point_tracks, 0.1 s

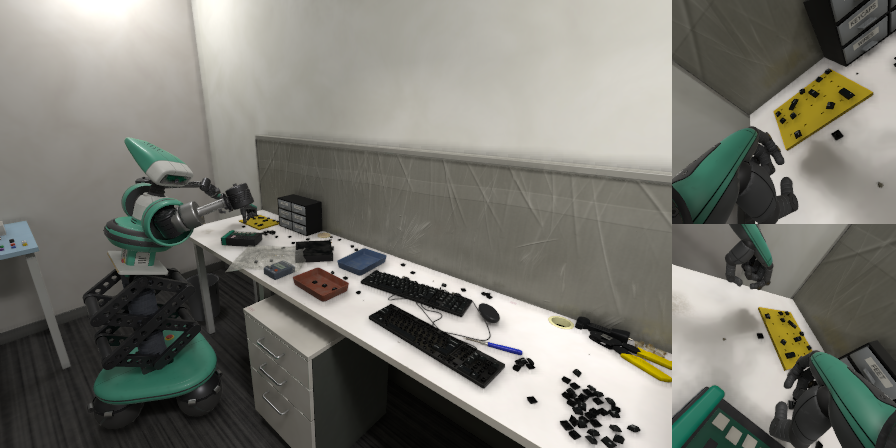R -492 -10 1930, 1 94 34, 8 -34 94, 10, tips 17 29 107, 18 64 108, 6 43 74, -10 40 66, -21 39 60. L -663 -65 2118, 2 95 32, -68 25 -69, 9, tips 18 -30 107, 18 -64 108, 6 -44 74, -10 -40 66, -21 -39 60. Base. Camera 702, -1 -94 -33
0: (244.3, 200.5, 1.889)
1: (245.6, 222.2, 1.916)
2: (247.3, 220.4, 1.944)
3: (0.017, 0.029, 0.107)
4: (0.018, 0.064, 0.108)
5: (0.006, 0.043, 0.074)
6: (-0.010, 0.040, 0.066)
7: (-0.021, 0.039, 0.060)
10: (223.7, 193.1, 2.080)
11: (223.9, 212.9, 2.108)
12: (228.2, 211.7, 2.129)
13: (0.018, -0.030, 0.107)
14: (0.018, -0.064, 0.108)
15: (0.006, -0.044, 0.074)
16: (-0.010, -0.040, 0.066)
17: (-0.021, -0.039, 0.060)
base: (0.000, 0.000, 0.000)

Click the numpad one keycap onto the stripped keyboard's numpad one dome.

0: (244.2, 200.4, 1.888)
1: (245.5, 222.2, 1.915)
2: (247.2, 220.3, 1.944)
4: (0.017, 0.064, 0.108)
10: (223.6, 193.1, 2.079)
11: (223.9, 212.8, 2.108)
12: (228.2, 211.7, 2.128)
13: (0.017, -0.029, 0.107)
14: (0.018, -0.065, 0.108)
base: (0.006, 0.037, -0.006)
